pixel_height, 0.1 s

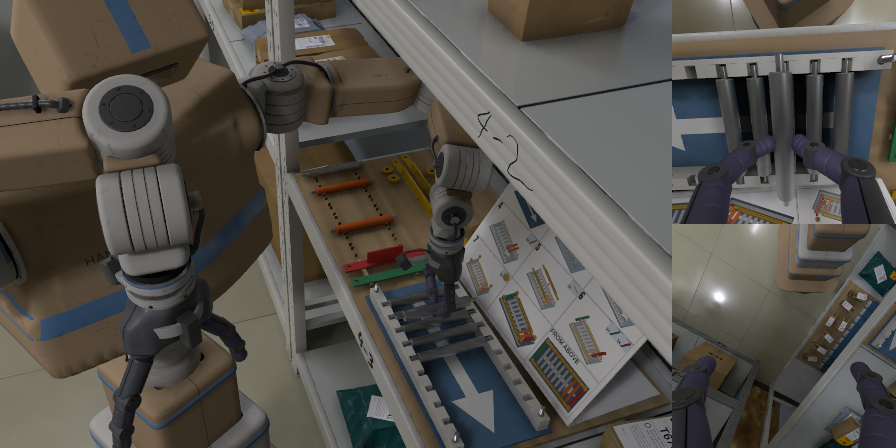R -152 593 450, 0 100 0, 67 0 74, 126, tips 0 -74 146, 0 74 147. L 188 958 925, -1 100 -1, -31 0 95, 12, tips 0 14 145, 0 -15 146. Base. Camera 1046, 0 64 77, 100 0 0

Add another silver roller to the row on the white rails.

R182391453500500500500 L450325087500500500488t500476487i500537478 B500500500
